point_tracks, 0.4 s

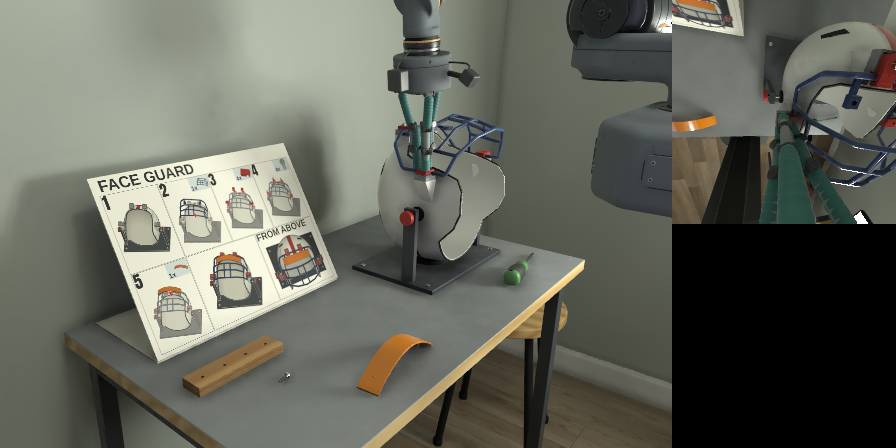R 165 -115 1057, 8 92 39, -16 -38 91, 8. Camera 472, 0 -95 -31
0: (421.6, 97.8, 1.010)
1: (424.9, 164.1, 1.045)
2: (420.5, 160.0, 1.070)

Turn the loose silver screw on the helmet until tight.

0: (421.3, 97.9, 1.010)
1: (418.2, 163.7, 1.049)
2: (425.8, 160.0, 1.066)
